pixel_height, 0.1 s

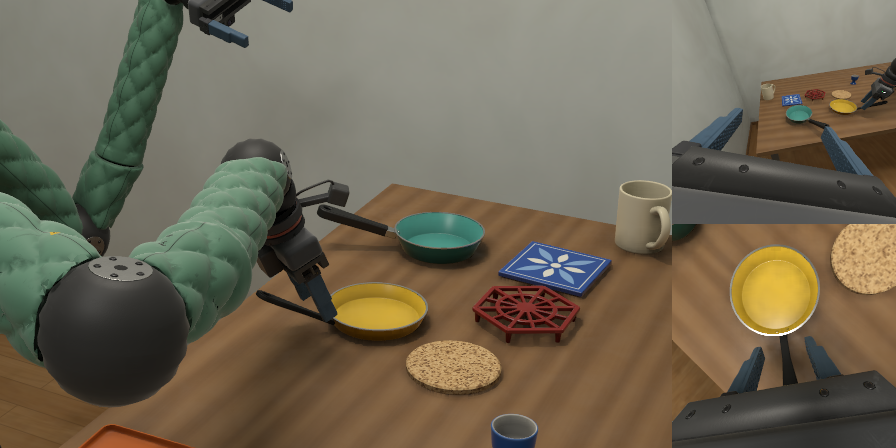R -24 676 1294, 35 92 18, 46 0 -89, 57. L -119 430 1826, 81 23 -53, -58 32 -75, 110. Camera 729, 0 40 92, 100 0 0

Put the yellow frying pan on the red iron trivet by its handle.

R317313032500500500500 L263021299500500500500
